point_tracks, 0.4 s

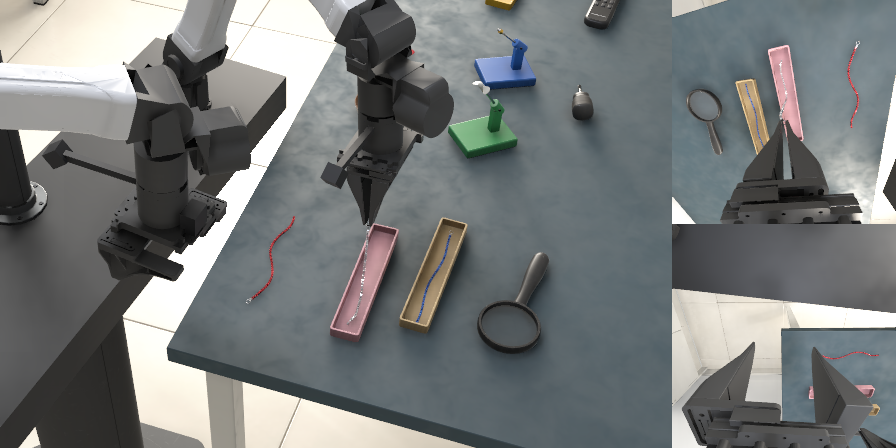R -244 32 1297, -9 69 72, 40 -64 66, 75. L 43 -10 1404, 3 77 64, -92 -23 31, 6. Camera 1104, 3 -71 -70
0: (127.2, 177.7, 1.211)
1: (111.1, 275.9, 1.266)
2: (152.5, 224.2, 1.329)
10: (366.9, 140.2, 1.328)
11: (358.5, 213.5, 1.408)
12: (377.0, 217.9, 1.400)

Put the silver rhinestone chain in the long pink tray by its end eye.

0: (127.3, 177.7, 1.211)
1: (111.1, 275.8, 1.266)
2: (152.4, 224.1, 1.329)
10: (376.8, 150.4, 1.393)
11: (367.1, 218.5, 1.475)
12: (383.9, 222.3, 1.469)
